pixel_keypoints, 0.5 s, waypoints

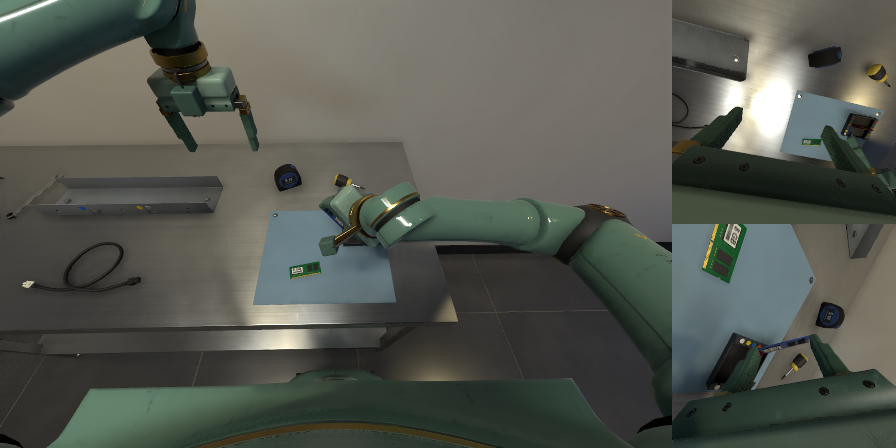R 2 -15 492, -39 -3 92, -66 -69 -30, 69. L -217 -154 429, 0 58 81, 100 -2 1, 110. Camera 477, 0 -58 -81

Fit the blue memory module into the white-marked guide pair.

R535499455510520454514462498 L353273501
